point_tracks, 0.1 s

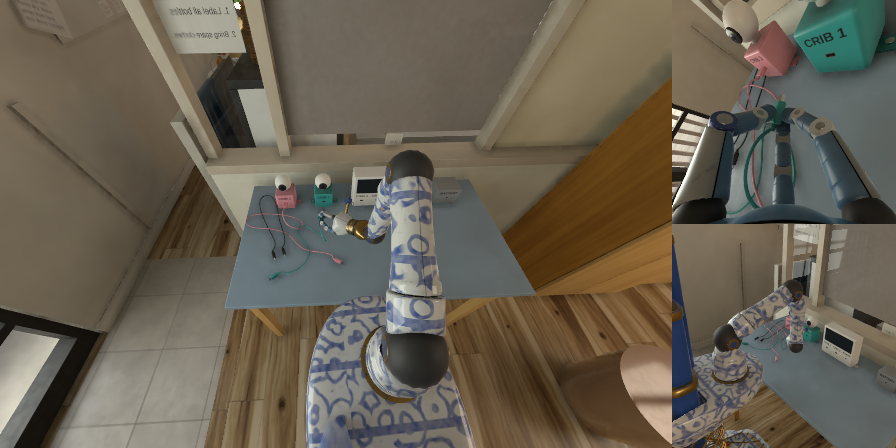R -56 -26 922, -75 -23 63, 45 51 73, 3, tips 0 -19 146, 5 1 148, -4 1 148. Base. Camera 787, 0 -60 -80
0: (343.9, 223.5, 0.847)
1: (320.0, 215.3, 0.914)
2: (322.8, 218.2, 0.930)
3: (0.000, -0.019, 0.146)
4: (0.005, 0.001, 0.148)
5: (-0.004, 0.001, 0.148)
base: (0.000, 0.000, 0.000)

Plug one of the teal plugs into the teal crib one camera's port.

0: (345.9, 221.1, 0.880)
1: (322.2, 207.0, 0.931)
2: (326.5, 216.7, 0.972)
3: (0.000, 0.009, 0.129)
4: (-0.032, -0.018, 0.111)
5: (0.032, -0.019, 0.111)
